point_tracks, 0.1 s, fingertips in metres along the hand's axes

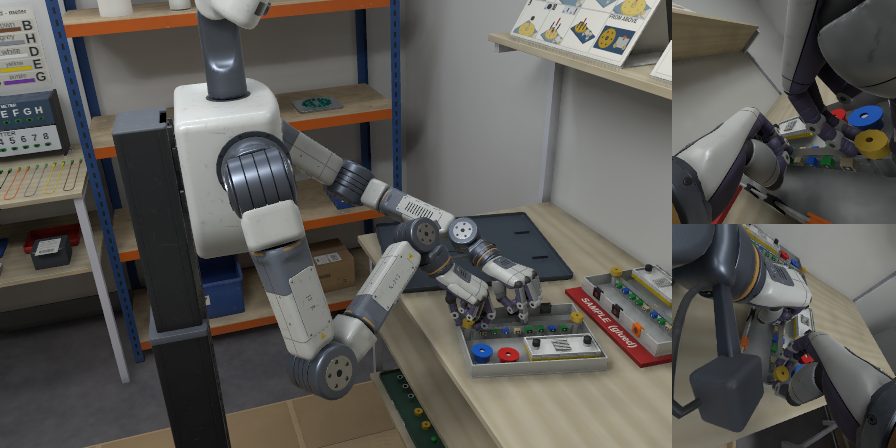R 273 201 1294, 6 90 44, 95 8 -29, 22, tips 14 29 124, 24 65 125, 6 67 125, -10 42 56, -22 42 51. L 392 197 1296, 34 94 -2, -46 18 87, 0, tips 21 -44 81, 18 -46 124, 6 -43 75, -10 -40 66, -22 -38 60. Base. Camera 814, -6 -90 -44
0: (468.7, 269.8, 1.241)
1: (456.6, 318.6, 1.300)
2: (477.3, 321.1, 1.287)
3 thumb: (0.014, 0.029, 0.124)
4 index: (0.024, 0.065, 0.125)
5 middle: (0.006, 0.067, 0.125)
6 ring: (-0.010, 0.042, 0.056)
7 little: (-0.022, 0.042, 0.051)
10: (503.6, 263.4, 1.298)
11: (520.3, 318.0, 1.304)
12: (527.3, 317.5, 1.287)
13 thumb: (0.021, -0.044, 0.081)
14 index: (0.018, -0.046, 0.124)
15 middle: (0.006, -0.043, 0.075)
16 ring: (-0.010, -0.040, 0.066)
17 little: (-0.022, -0.038, 0.060)
base: (0.000, 0.000, 0.000)

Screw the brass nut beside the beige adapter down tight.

0: (469.7, 270.6, 1.241)
1: (454.6, 319.0, 1.302)
2: (480.9, 322.2, 1.286)
3 thumb: (0.015, 0.023, 0.124)
4 index: (0.023, 0.073, 0.125)
5 middle: (0.006, 0.071, 0.125)
6 ring: (-0.010, 0.040, 0.061)
7 little: (-0.021, 0.039, 0.055)
10: (503.2, 268.8, 1.304)
11: (518.9, 323.0, 1.312)
12: (525.8, 322.8, 1.295)
14 index: (0.020, -0.035, 0.119)
